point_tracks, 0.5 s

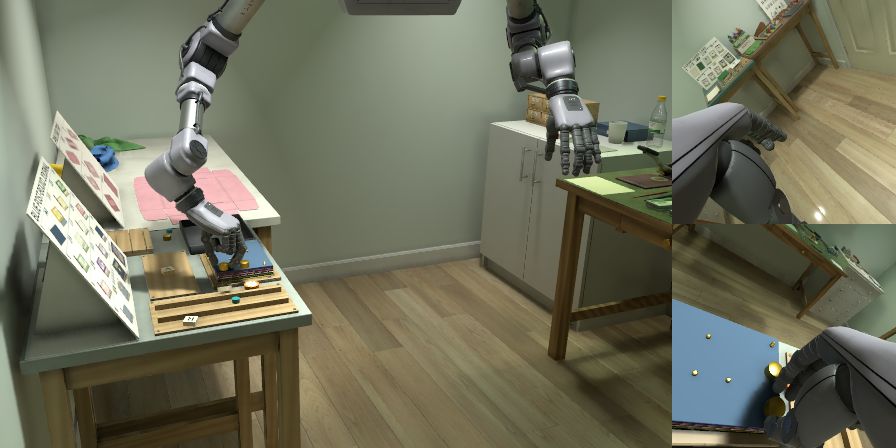R -244 77 1407, -1 95 32, 100 3 -6, 24, tips 15 27 124, 22 66 126, 5 66 125, -11 40 66, -27 38 59. L 465 -129 1347, 0 94 33, -8 -33 94, 96, tips 15 12 123, 26 -105 124, 5 -106 125, -16 -106 122, -40 -102 103. Base. Camera 595, 0 -94 -33
0: (219.9, 205.8, 1.368)
1: (212.8, 258.2, 1.408)
2: (232.7, 258.8, 1.406)
3: (0.015, 0.027, 0.124)
4: (0.022, 0.066, 0.126)
5: (0.005, 0.066, 0.125)
6: (-0.011, 0.040, 0.066)
7: (-0.027, 0.038, 0.059)
10: (565.3, 103.3, 1.307)
11: (547.7, 154.7, 1.401)
12: (570.1, 168.2, 1.292)
13: (0.015, 0.012, 0.123)
14: (0.026, -0.105, 0.124)
15: (0.005, -0.106, 0.125)
16: (-0.016, -0.106, 0.122)
17: (-0.040, -0.102, 0.103)
base: (0.000, 0.000, 0.000)

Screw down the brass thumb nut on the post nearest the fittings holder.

0: (218.6, 208.0, 1.367)
1: (216.0, 263.7, 1.390)
2: (227.9, 257.0, 1.425)
3: (0.015, 0.028, 0.124)
4: (0.022, 0.064, 0.125)
5: (0.005, 0.064, 0.125)
6: (-0.012, 0.041, 0.066)
10: (565.5, 103.2, 1.307)
11: (547.9, 154.6, 1.401)
12: (570.3, 168.2, 1.292)
